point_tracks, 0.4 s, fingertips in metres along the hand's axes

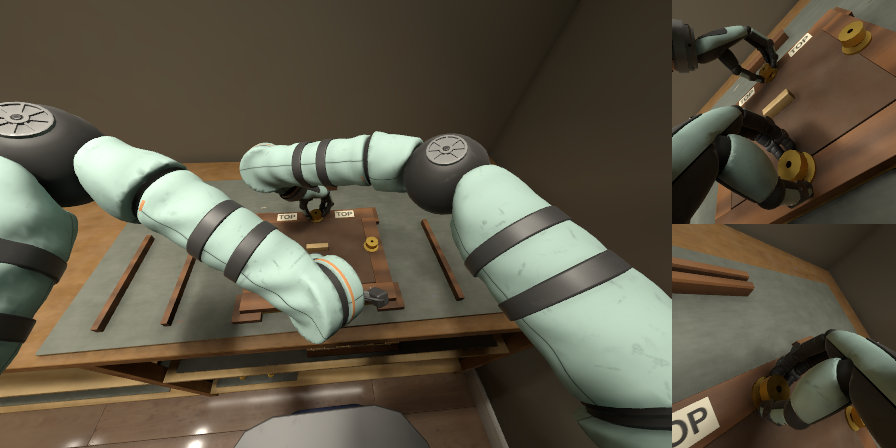R -50 -27 569, -2 66 75, 86 -37 35, 21, tips 12 21 105, 21 55 105, 5 55 106. L -34 122 438, -2 66 75, 28 72 -63, 33, tips 13 -16 105, 20 -62 105, 5 -62 105. Base. Camera 462, 2 -66 -75
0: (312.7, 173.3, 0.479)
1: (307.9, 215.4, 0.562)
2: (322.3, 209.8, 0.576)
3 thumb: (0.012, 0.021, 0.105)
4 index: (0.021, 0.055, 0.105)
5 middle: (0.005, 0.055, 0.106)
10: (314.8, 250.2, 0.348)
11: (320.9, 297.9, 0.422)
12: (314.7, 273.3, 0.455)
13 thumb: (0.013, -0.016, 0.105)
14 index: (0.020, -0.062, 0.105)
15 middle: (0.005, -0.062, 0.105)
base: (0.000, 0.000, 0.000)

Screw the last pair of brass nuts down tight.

0: (312.6, 173.2, 0.479)
1: (307.7, 215.6, 0.561)
2: (322.4, 209.5, 0.576)
3 thumb: (0.012, 0.020, 0.105)
4 index: (0.021, 0.056, 0.105)
5 middle: (0.005, 0.056, 0.105)
10: (315.4, 250.1, 0.349)
11: (320.4, 295.2, 0.425)
12: (316.0, 275.6, 0.452)
13 thumb: (0.013, -0.023, 0.105)
14 index: (0.020, -0.056, 0.105)
15 middle: (0.005, -0.056, 0.105)
